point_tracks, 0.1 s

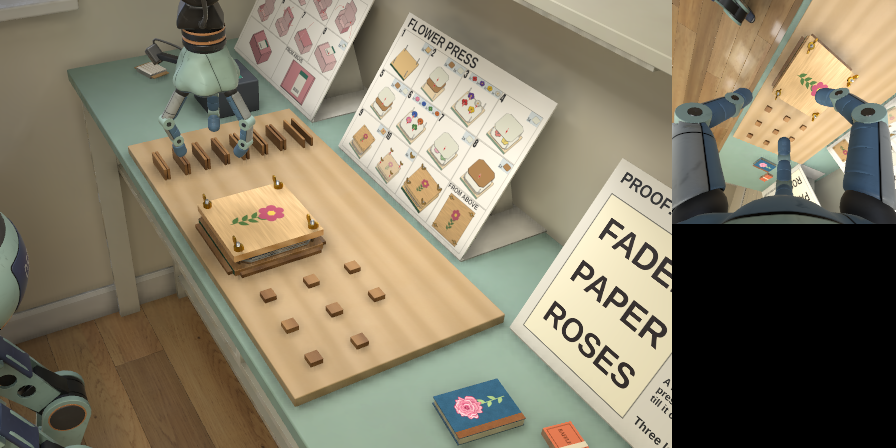R -185 -126 1168, -3 80 60, 84 -30 45, 80, tips 0 -48 146, 41 24 147, -42 24 147. Base. Camera 1632, 3 -81 -59
0: (205.0, 63.6, 1.097)
1: (179.0, 146.9, 1.145)
2: (240.2, 129.9, 1.191)
3: (0.000, -0.048, 0.146)
4: (0.041, 0.024, 0.147)
5: (-0.042, 0.024, 0.147)
base: (0.000, 0.000, 0.000)

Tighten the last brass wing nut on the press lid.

done
